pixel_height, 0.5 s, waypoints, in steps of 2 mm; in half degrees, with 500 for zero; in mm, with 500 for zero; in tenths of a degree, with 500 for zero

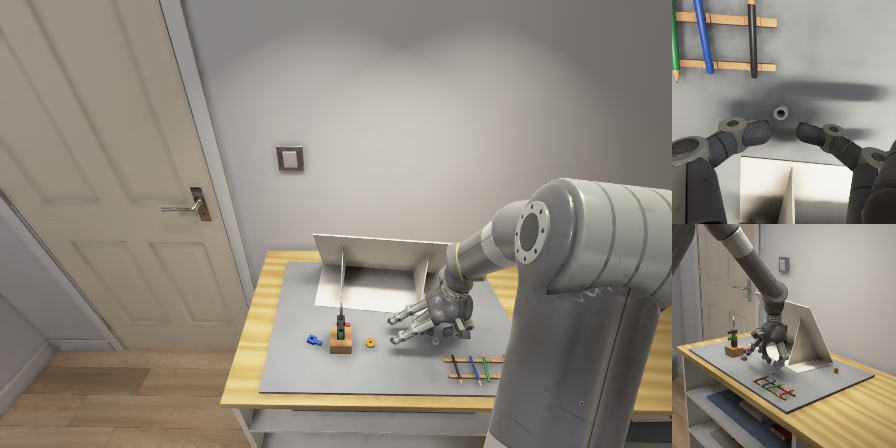R 285 720 459, -2 100 0, -100 -2 1, 24, tips 0 -25 158, 30 125 157, 0 22 161, -30 124 157. Base. Camera 1573, 0 59 81, 100 0 0

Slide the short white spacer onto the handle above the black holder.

R434339411501500500501t500500500i500499500m500501500r500500500 B500500500
